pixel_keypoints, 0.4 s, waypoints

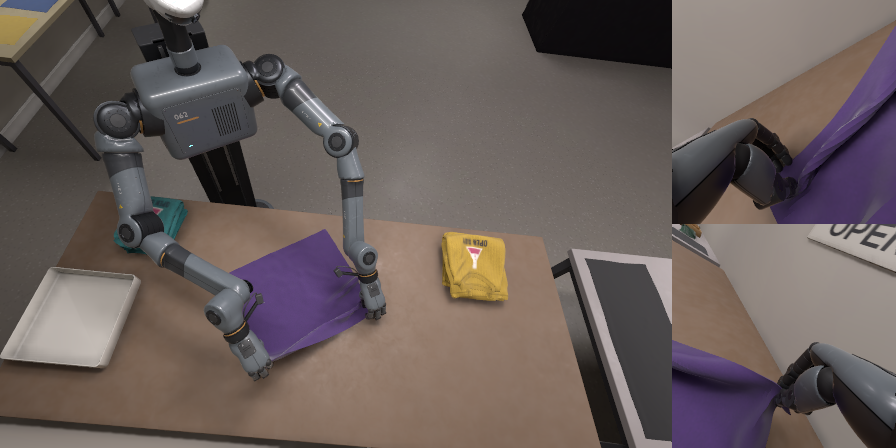R -197 391 877, 6 65 76, 57 60 -56, 0, tips 16 43 124, 24 53 126, 6 50 126, -13 48 121. L 106 291 1073, -4 58 81, -43 -75 51, 16, tips 17 -30 123, 25 -63 124, 6 -63 124, -14 -64 121. Base. Camera 1085, 7 -49 -87

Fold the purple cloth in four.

R418684500t504531485i498481491m500489494r499500500 L536607500526617505534640494t500519500i501492500m500492500r499492500 B500500500
